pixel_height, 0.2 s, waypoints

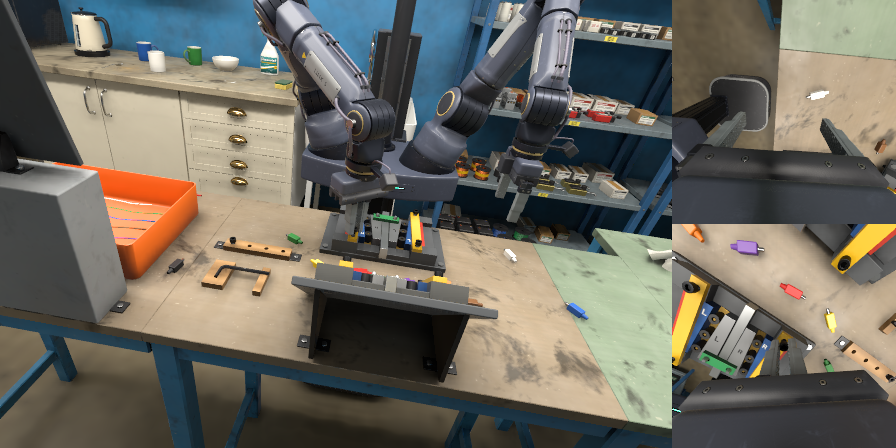R 80 415 668, 0 100 1, -85 0 -52, 12. L 436 385 774, -1 100 0, -14 0 -99, 108. Base. Camera 487, 5 52 85, 100 -10 0

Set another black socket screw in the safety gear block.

R353228066500500500488 L506203102
